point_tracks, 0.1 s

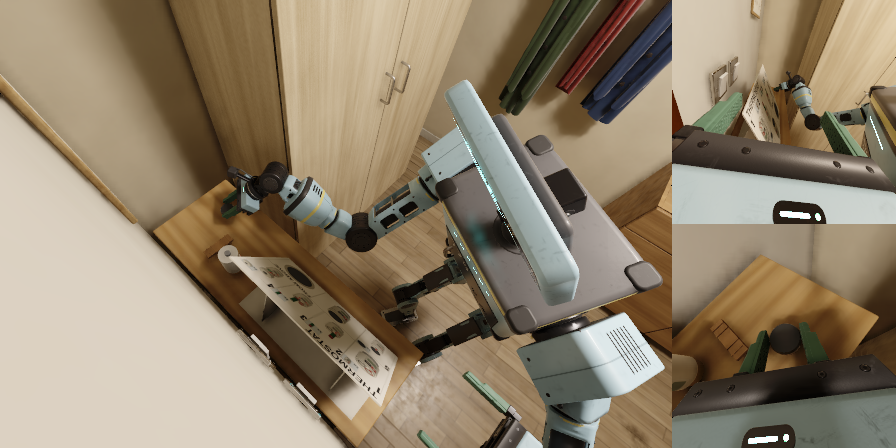R -339 -50 1006, -79 39 47, -14 -87 47, 43. L 182 295 518, -69 -62 38, 72 -60 34, 110. Base. Camera 921, 6 -49 -87
0: (252.1, 190.1, 0.949)
1: (226.1, 215.5, 0.991)
2: (226.5, 198.4, 1.021)
10: (515.7, 475.2, 0.472)
11: (471.7, 376.0, 0.540)
12: (422.6, 440.5, 0.496)
base: (0.000, 0.000, 0.000)

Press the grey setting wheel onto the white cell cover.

0: (251.7, 191.6, 0.912)
1: (226.2, 219.9, 0.951)
2: (224.0, 205.2, 0.975)
10: (515.7, 475.3, 0.472)
11: (471.8, 376.1, 0.540)
12: (422.7, 440.6, 0.496)
